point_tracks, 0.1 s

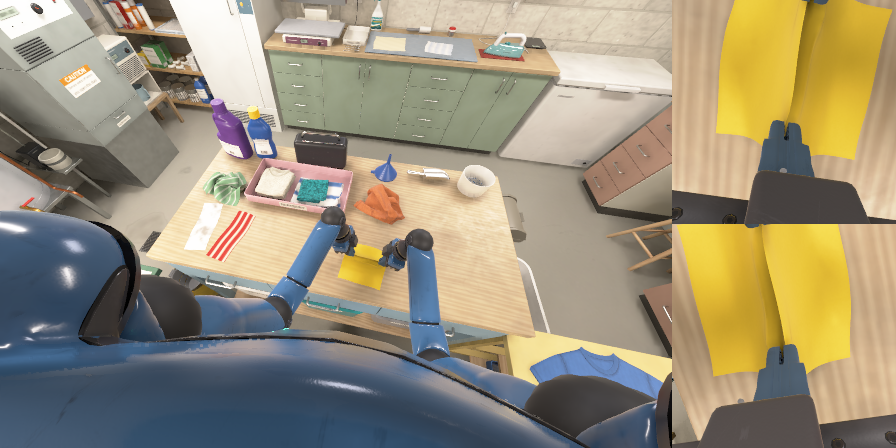R 178 143 841, -28 41 87, 30 -82 49, 2. L 56 109 863, 29 56 77, -30 82 -48, 2. Base. Camera 850, 0 -53 -85
0: (399.3, 251.4, 0.737)
1: (381.7, 263.7, 0.836)
2: (382.9, 258.5, 0.847)
10: (341.3, 235.0, 0.770)
11: (348.9, 253.8, 0.858)
12: (350.4, 248.8, 0.868)
base: (0.000, 0.000, 0.000)

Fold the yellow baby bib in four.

0: (400.3, 250.1, 0.723)
1: (382.6, 262.4, 0.822)
2: (383.6, 257.5, 0.832)
10: (341.1, 233.8, 0.754)
11: (348.9, 252.3, 0.844)
12: (350.3, 247.7, 0.853)
